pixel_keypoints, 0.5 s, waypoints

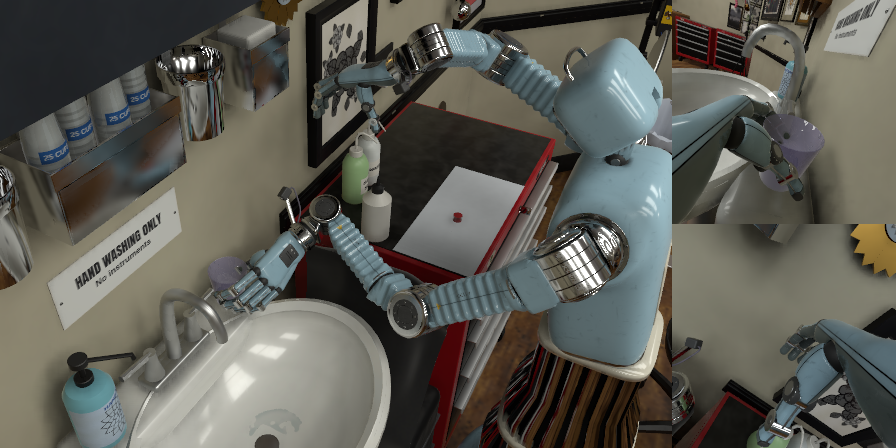R 22 -220 1364, -1 78 62, -87 -31 37, 108, tips 16 23 126, 25 155 127, 7 155 127, -11 156 122, -28 156 103. L -216 120 1352, -81 30 50, 24 -60 76, 71, tips 16 -44 128, 25 -132 127, 6 -131 127, -11 -127 122, -28 -128 107. Camera 988, 1 -78 -62

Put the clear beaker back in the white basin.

R511261500 L433566504396571499382607508t500493501i499508500m500505500r500501500l500500500
